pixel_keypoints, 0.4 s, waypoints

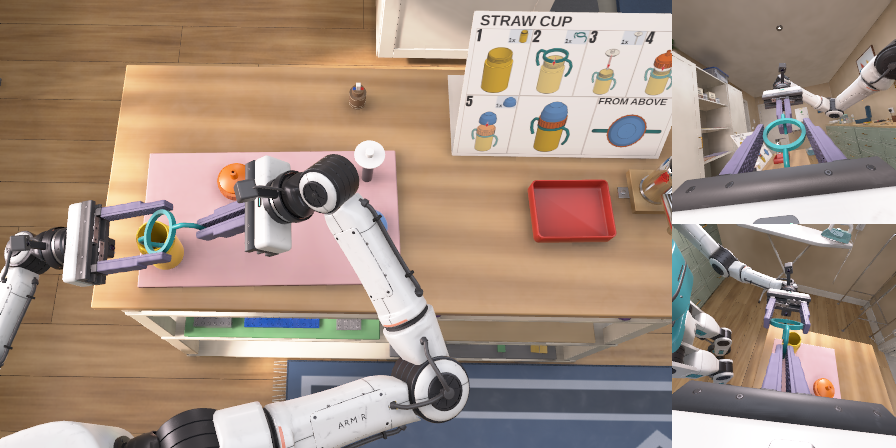R -197 8 972, -73 23 65, -3 -95 30, 7. L -268 12 975, 93 -14 -32, 4 95 -30, 71. Camera 1177, 0 -34 -94

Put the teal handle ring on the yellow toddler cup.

R422477499371533494373478505 L263525501325551501327470499
